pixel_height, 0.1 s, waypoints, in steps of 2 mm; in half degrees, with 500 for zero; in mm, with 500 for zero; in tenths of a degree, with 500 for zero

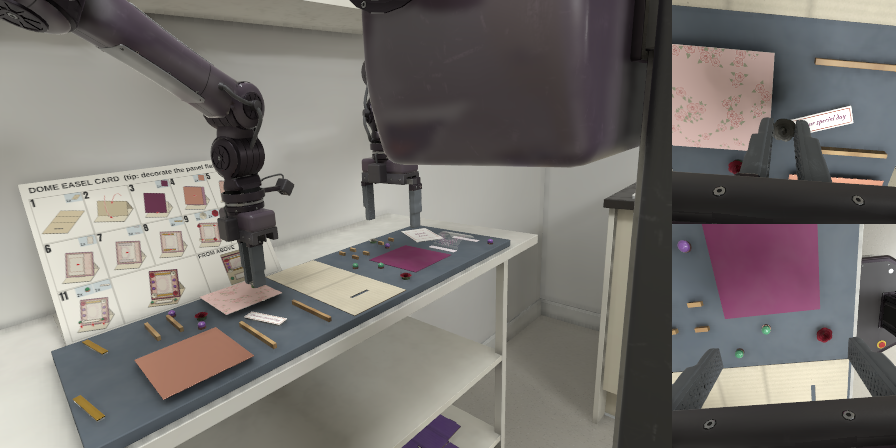R 97 193 801, 0 100 0, 65 0 -76, 110. L -161 243 650, 0 100 0, 65 0 -76, 18. Base. Camera 1221, -2 24 97, 100 8 0

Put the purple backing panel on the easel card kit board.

R390216514499501500500 L204283490500500500497 B499500500
